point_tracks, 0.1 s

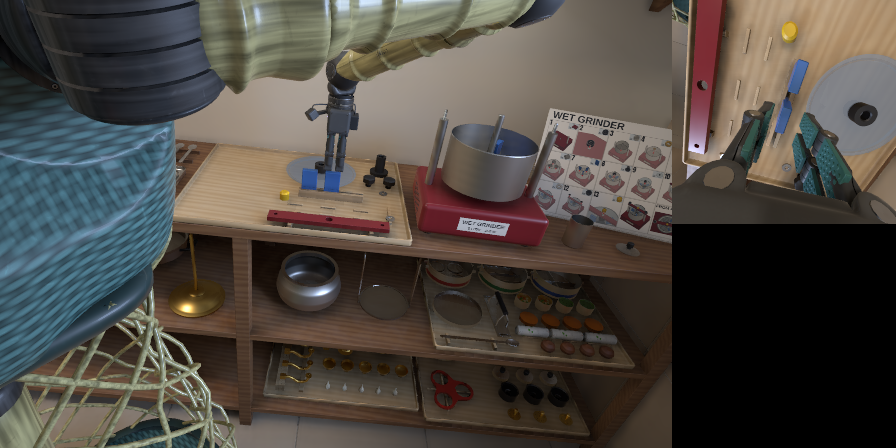R -5 -168 1120, -10 84 53, 2 -53 85, 36. Base. Camera 581, 10 -84 -54
0: (338.1, 115.5, 1.057)
1: (333.0, 164.1, 1.097)
2: (333.5, 155.4, 1.144)
base: (0.000, 0.000, 0.000)

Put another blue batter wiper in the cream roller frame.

0: (337.6, 120.0, 1.061)
1: (332.8, 168.2, 1.102)
2: (333.5, 159.3, 1.150)
